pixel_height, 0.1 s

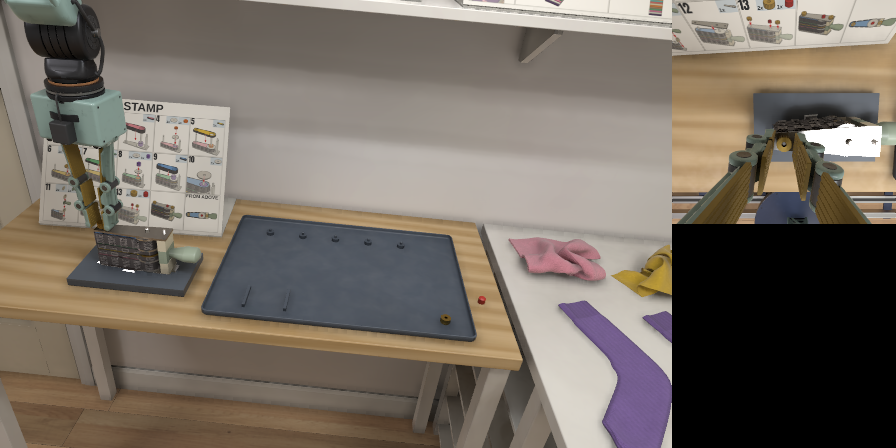R -418 513 828, 0 100 0, 98 0 -20, 26. Base. Camera 644, 4 52 86, 100 -8 0

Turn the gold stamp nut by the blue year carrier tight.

R100214131500500500488
